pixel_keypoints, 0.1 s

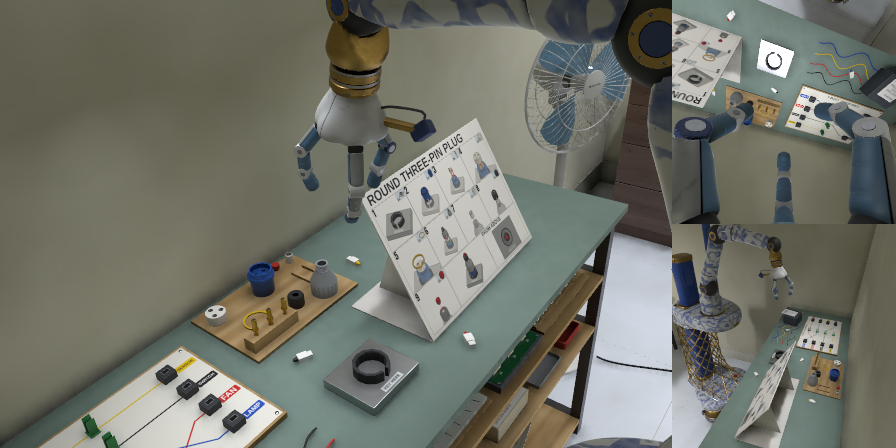R 13 -44 826, -5 78 63, -79 35 -50, 78, tips 0 -47 146, 41 23 146, -41 23 146. Base. Camera 795, -8 -86 -51

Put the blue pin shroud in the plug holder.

R515328501538430502477468499t500499500i500500500m500500500 B540468524
